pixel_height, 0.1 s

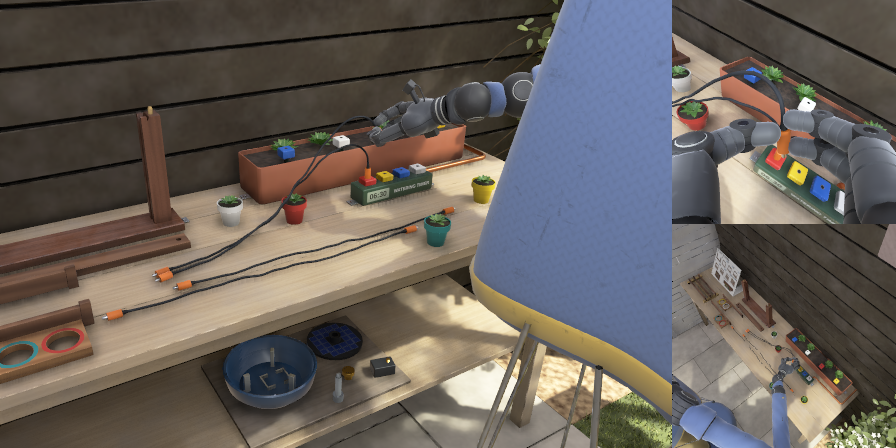R 103 487 1388, -70 44 57, 53 -22 82, 4, tips 0 -15 157, 15 8 160, -15 15 159. Base. Camera 687, 1 47 88, 100 -2 0

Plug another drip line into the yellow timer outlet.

R379131185505505527496t500516489i500485491m500487492 B500500500
